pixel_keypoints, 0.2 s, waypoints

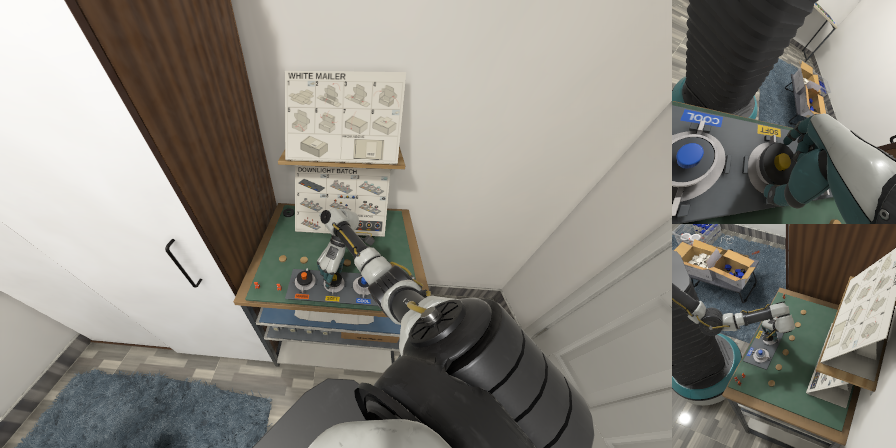R -8 198 820, 0 74 67, -51 57 -64, 42, tips 15 7 124, 15 86 126, 6 44 74, -10 40 66, -22 40 59. Base. Head -43 42. Camera 754, 0 -74 -67

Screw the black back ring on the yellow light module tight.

R497548500500572495492587504t500505500i500496500m500500500r500500500l500500500 B500500500 E500500
